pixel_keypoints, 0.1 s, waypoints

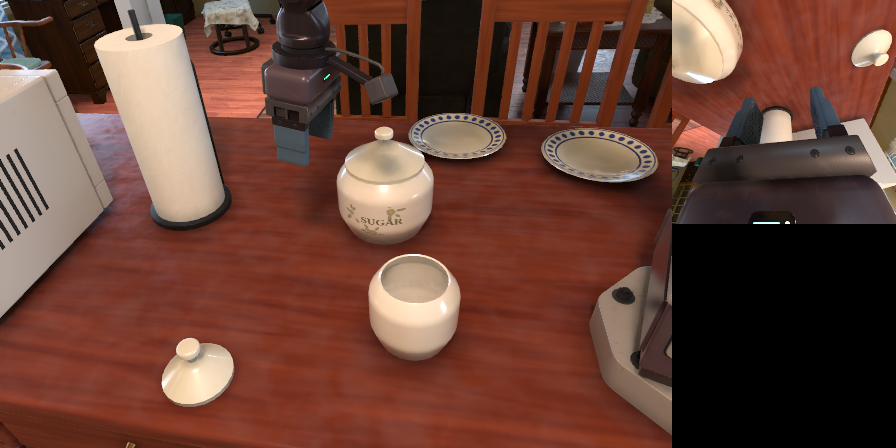R -37 -105 602, -2 77 64, -39 59 -71, 60. Camera 514, -7 -79 -61

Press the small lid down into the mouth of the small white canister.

R404302420430420434397476426
